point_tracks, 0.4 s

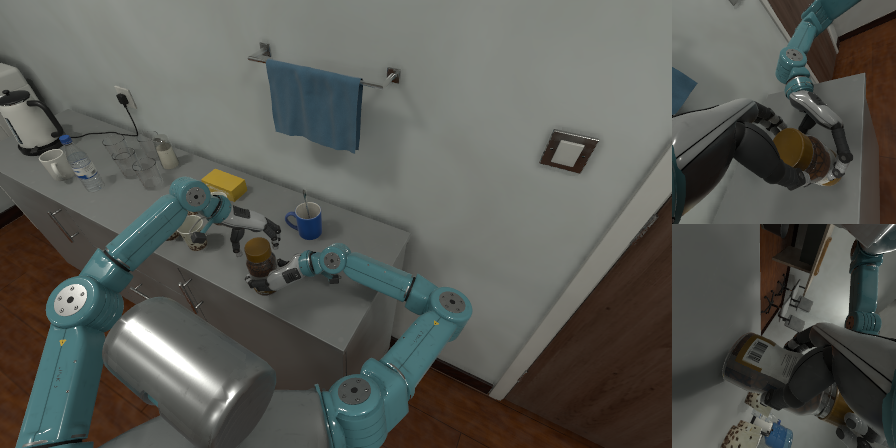R -193 127 989, -65 -12 75, -68 53 -51, 64, tips 15 7 125, 21 85 125, 4 87 125. L -198 60 921, 3 71 71, -95 23 -19, 75, tips 16 -2 125, 21 -91 126, 4 -92 126. Camera 857, -3 -70 -71
0: (288.2, 280.6, 0.899)
1: (275.3, 260.9, 1.010)
2: (251.0, 279.5, 0.967)
3: (0.015, 0.007, 0.125)
4: (0.021, 0.085, 0.125)
5: (0.004, 0.087, 0.125)
10: (246.5, 212.1, 0.836)
11: (237.1, 251.4, 0.912)
12: (274.6, 242.3, 0.931)
13: (0.016, -0.002, 0.125)
14: (0.021, -0.091, 0.126)
15: (0.004, -0.092, 0.126)

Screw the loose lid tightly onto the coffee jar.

0: (288.0, 280.7, 0.899)
1: (273.2, 262.5, 1.006)
2: (253.1, 277.9, 0.971)
3: (0.018, 0.049, 0.116)
4: (0.021, 0.058, 0.120)
5: (0.004, 0.072, 0.122)
10: (247.4, 212.2, 0.836)
11: (245.4, 259.2, 0.894)
12: (268.2, 235.0, 0.949)
13: (0.015, -0.004, 0.125)
14: (0.021, -0.090, 0.126)
15: (0.004, -0.090, 0.126)
